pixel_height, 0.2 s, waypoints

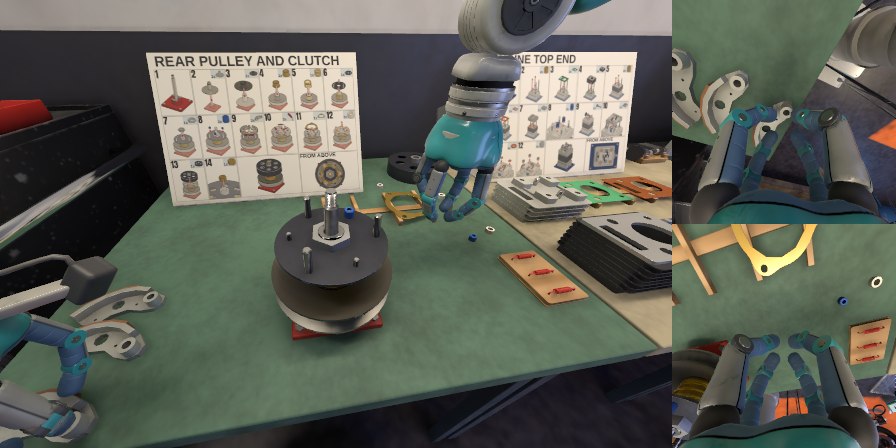R 152 185 272, 0 100 0, 63 0 -77, 18, tips 0 -16 123, 15 0 123, 0 16 123, -16 0 123. L -236 227 46, 1 100 -2, 98 -1 -21, 26, tips 0 19 123, 20 0 123, 0 -20 123, -19 0 123. Base. Head -9 38. Camera 272, 0 62 79, 100 0 0

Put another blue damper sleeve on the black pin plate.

R460215063500482500501t500501500i500500500m500500500r501500500 L035414045500500500501t500500500i500500500m500500500r500500500 B500500500
